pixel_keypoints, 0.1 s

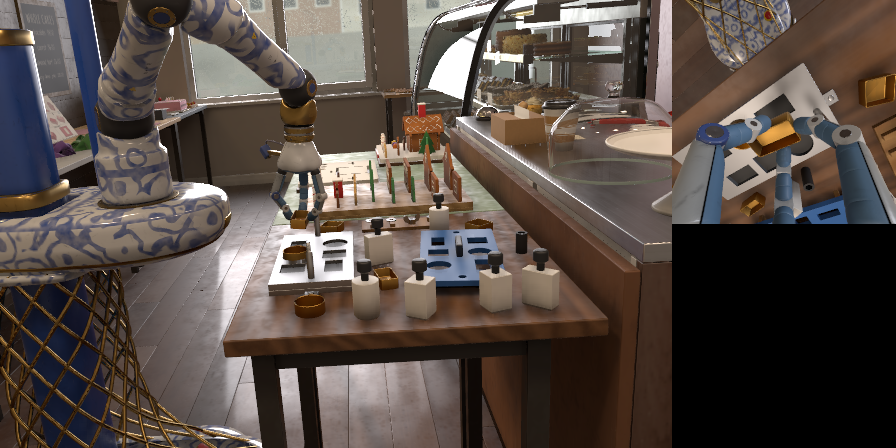R -72 -25 1273, 1 95 32, 91 -14 39, 31, tips 0 -25 146, 18 10 145, -22 12 146. Base. Camera 411, -7 -96 -27

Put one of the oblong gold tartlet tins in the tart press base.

R461416506453503507469499504t500509497i492496497m510492496 B500500500
